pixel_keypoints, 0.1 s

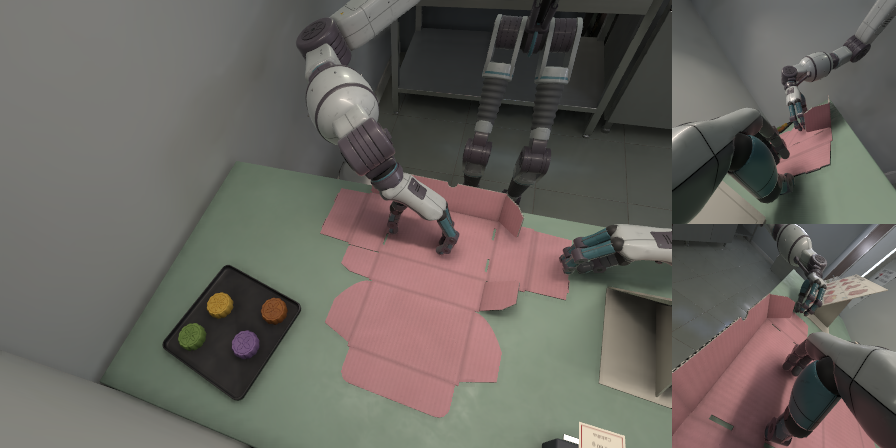R 181 25 866, 5 67 74, 91 28 -32, 90, tips 21 3 153, 29 113 155, 6 113 155. L 479 79 773, -48 46 75, 87 31 38, 26, tips 21 -37 152, 30 -83 155, 6 -83 154. Base. Camera 1654, -14 -55 -82

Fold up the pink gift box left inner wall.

R588461508555507508606530509t500500500i502501500m500500500 L803522504747566505731555502t500507502i500501500 B500500500
